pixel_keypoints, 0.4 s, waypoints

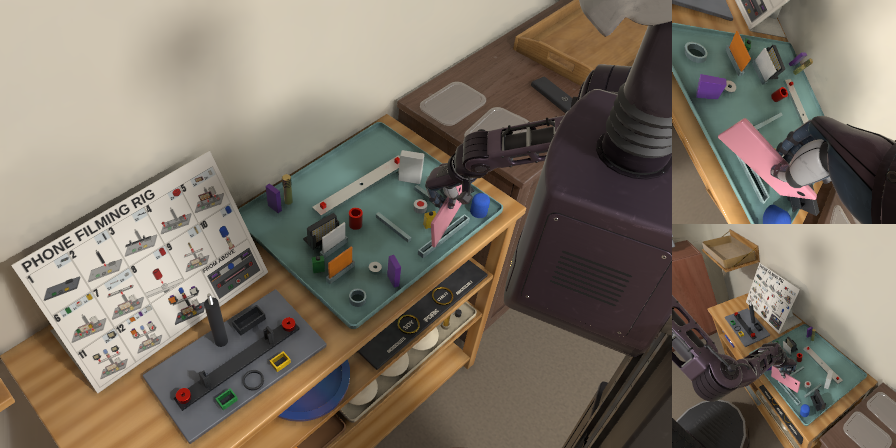R 233 -43 1410, 30 58 76, -83 -23 51, 4, tips 13 32 104, 20 48 106, 5 48 105, -8 34 49, -18 34 44. Base. Camera 1184, -1 -65 -76

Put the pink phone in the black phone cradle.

R596414459609466469601466465t502518493i498490496m500492496r500501499l500500499
